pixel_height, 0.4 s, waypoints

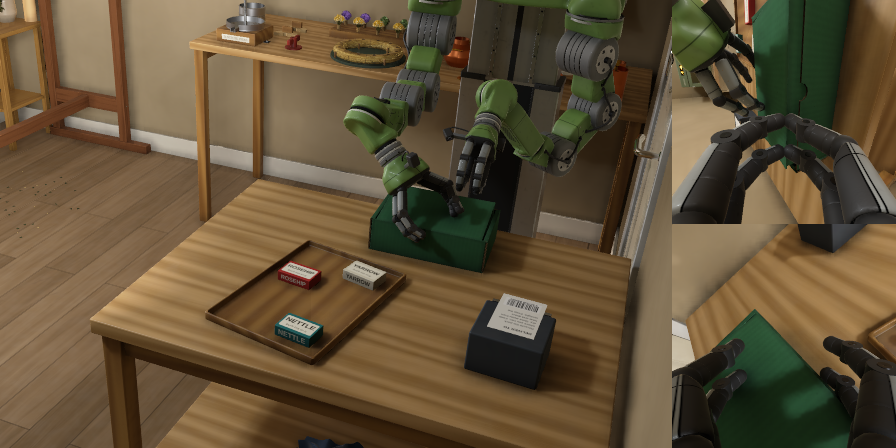R 236 723 1409, 58 67 -46, -79 35 -50, 80, tips 18 -48 147, 18 48 147, -18 47 147, -18 -50 146. L 319 703 1548, -31 53 -79, 19 85 49, 0, tips 18 7 147, 18 -6 146, -18 -6 145, -18 7 146. Base. Camera 808, 2 46 89, 100 -5 0

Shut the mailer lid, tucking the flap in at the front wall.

R435225076499500502501t500500500i500500500m500501500r500502500 L505186133497501501504t500507500i500493500m500494500r500505500 B500500500
